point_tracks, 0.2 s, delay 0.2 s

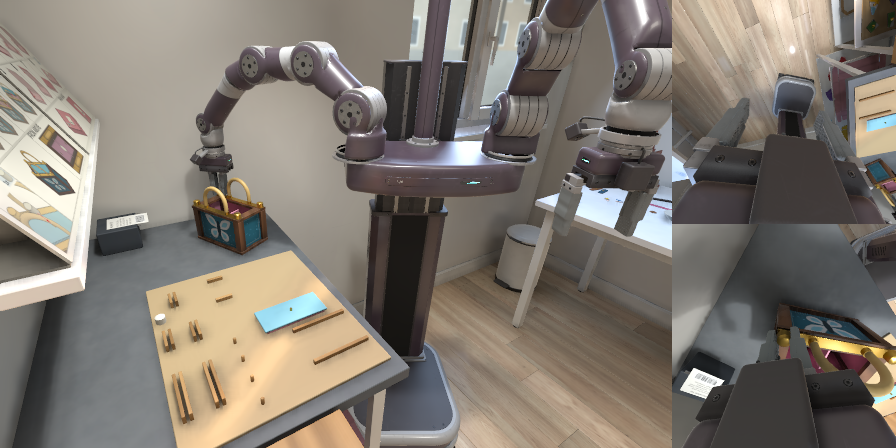R -388 -111 1178, -1 89 45, 99 7 -13, 19. L 413 3 565, -1 89 45, -100 -1 -2, 94. Base. Camera 578, 1 -89 -45
0: (213.9, 154.7, 1.124)
1: (213.6, 189.5, 1.181)
2: (224.8, 190.2, 1.176)
10: (620.6, 151.5, 0.511)
11: (557.1, 224.8, 0.565)
12: (627.2, 225.2, 0.566)
base: (0.000, 0.000, 0.000)

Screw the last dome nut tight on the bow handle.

0: (213.8, 154.8, 1.124)
1: (211.5, 189.4, 1.182)
2: (226.8, 190.4, 1.174)
10: (620.7, 151.6, 0.511)
11: (557.1, 224.8, 0.564)
12: (627.2, 225.3, 0.566)
